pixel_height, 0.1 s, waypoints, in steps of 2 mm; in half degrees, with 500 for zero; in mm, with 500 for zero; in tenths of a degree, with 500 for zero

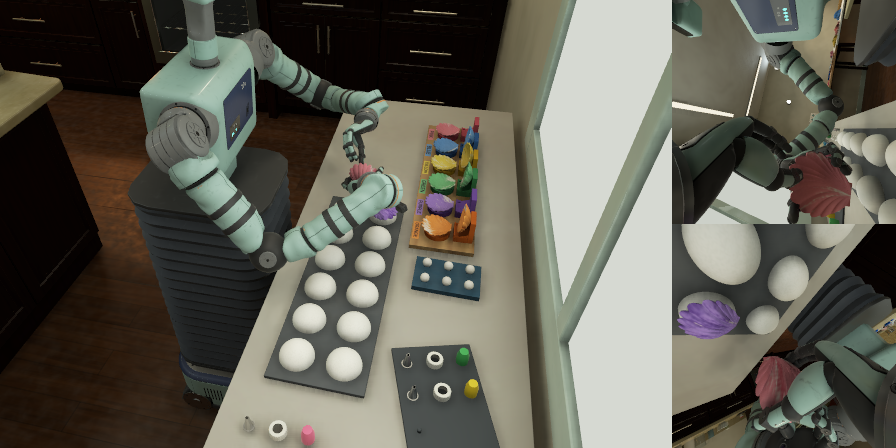R 72 791 1087, 28 14 95, -82 54 17, 71, tips 13 -3 105, 17 82 105, 3 81 105. L 48 752 1106, 12 56 -82, 59 62 52, 23, tips 12 -22 105, 17 -58 105, 4 -58 105. Base. Camera 1811, 0 66 75, 100 1 0

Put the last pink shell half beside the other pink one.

R365175509500501501486t500506501i500496501m500498500 L356161527503499499494t500497500i500503500m500504500 B500500499
